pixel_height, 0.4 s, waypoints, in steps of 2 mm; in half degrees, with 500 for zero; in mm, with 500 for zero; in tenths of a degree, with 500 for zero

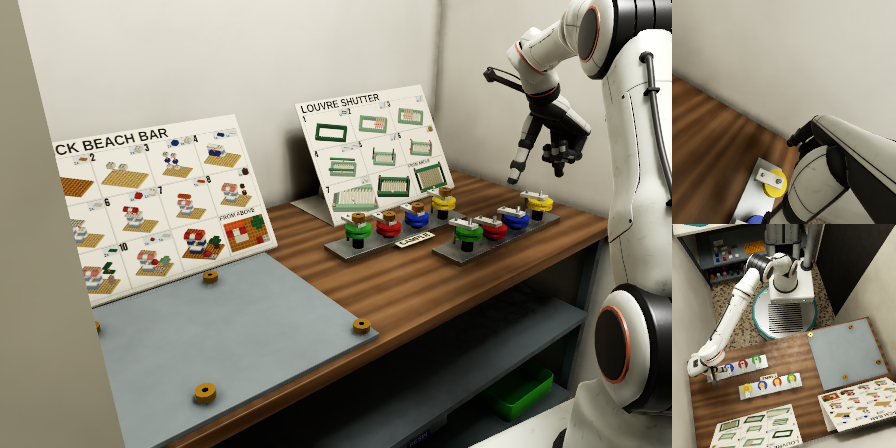R 457 388 1131, -10 99 -2, 84 10 53, 100, tips 21 -16 175, 22 148 176, 9 62 106, -14 57 94, -30 55 84. Base. Camera 1330, 0 41 91, 100 1 0

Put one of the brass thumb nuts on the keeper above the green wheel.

R518176471500487499478t500517502i499487502m500500500r500500500l500500500 B500500500
